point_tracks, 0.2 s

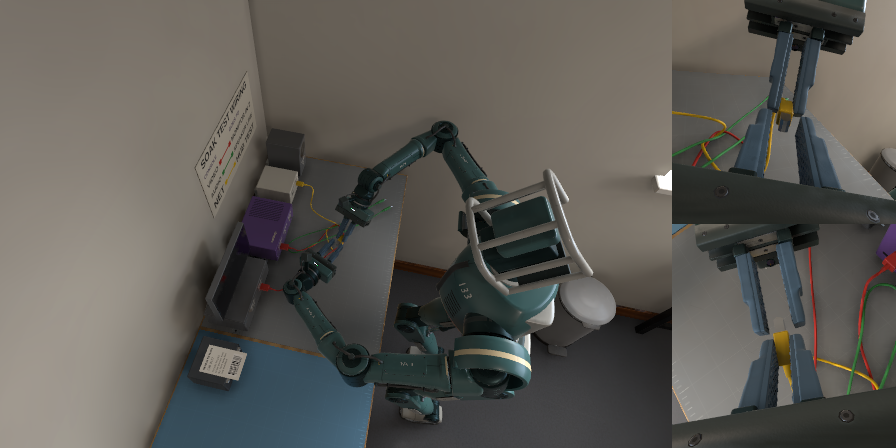R 21 41 1338, -41 84 36, -80 -52 30, 12. L -1 69 1330, 58 -63 51, 81 51 -29, 23. Base. Camera 1271, 4 -55 -84
0: (357.1, 204.0, 1.294)
1: (345.3, 238.2, 1.333)
2: (337.4, 233.0, 1.343)
10: (312.1, 270.2, 1.268)
11: (340.2, 248.0, 1.323)
12: (329.5, 241.0, 1.336)
base: (0.000, 0.000, 0.000)

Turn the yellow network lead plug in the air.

0: (357.1, 204.0, 1.294)
1: (343.8, 237.2, 1.335)
2: (338.9, 234.0, 1.341)
10: (312.1, 270.2, 1.268)
11: (337.5, 246.2, 1.327)
12: (332.2, 242.8, 1.333)
